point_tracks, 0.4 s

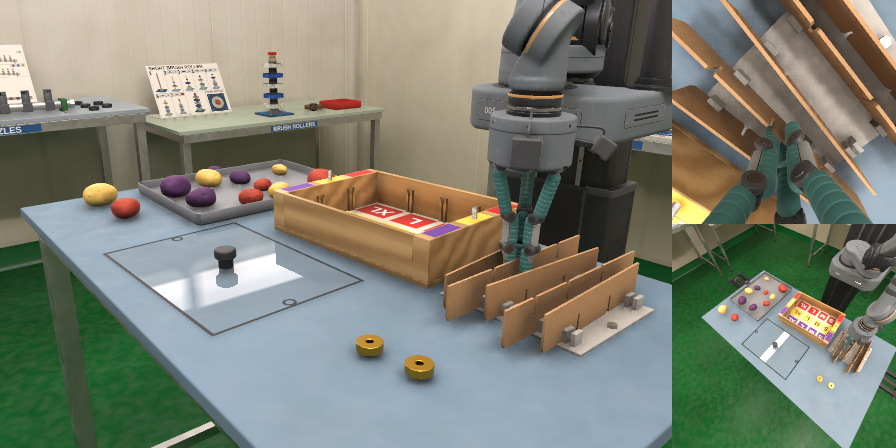R 239 55 771, 0 95 32, 62 25 -74, 7. Base. Camera 336, 0 -95 -32
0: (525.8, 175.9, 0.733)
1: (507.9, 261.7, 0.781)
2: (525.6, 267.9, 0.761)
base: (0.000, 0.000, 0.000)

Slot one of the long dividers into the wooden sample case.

0: (525.6, 146.0, 0.726)
1: (510.0, 235.2, 0.772)
2: (522.8, 239.3, 0.756)
